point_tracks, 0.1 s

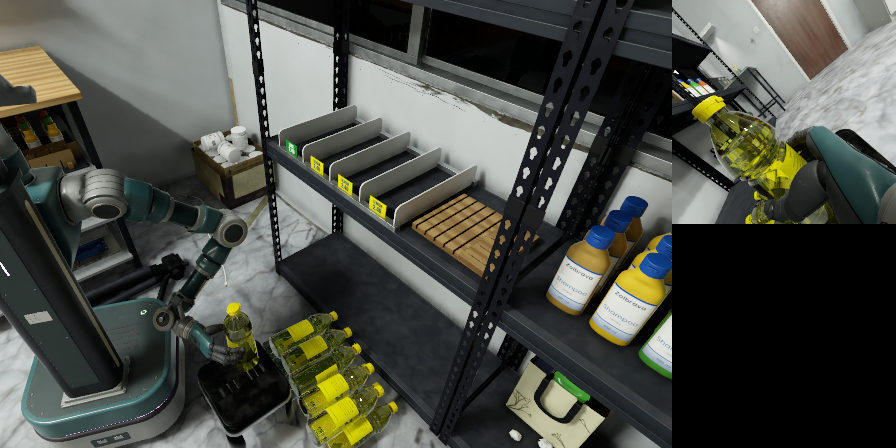R -283 334 1220, 95 0 32, 25 60 -76, 71, tips 14 5 124, 20 90 126, 3 91 125, -14 91 121, -27 86 110. Base. Camera 1360, 1 -77 -64
0: (194.7, 341.0, 1.182)
1: (236.9, 325.2, 1.254)
2: (239.3, 350.4, 1.185)
3: (0.014, 0.005, 0.124)
4: (0.020, 0.090, 0.126)
5: (0.003, 0.091, 0.125)
6: (-0.014, 0.091, 0.121)
7: (-0.027, 0.086, 0.110)
base: (0.000, 0.000, 0.000)

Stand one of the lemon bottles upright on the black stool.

0: (194.7, 341.0, 1.182)
1: (236.7, 323.1, 1.260)
2: (239.5, 352.7, 1.180)
3: (0.016, -0.006, 0.123)
4: (0.021, 0.098, 0.126)
5: (0.003, 0.099, 0.125)
6: (-0.013, 0.099, 0.121)
7: (-0.028, 0.097, 0.106)
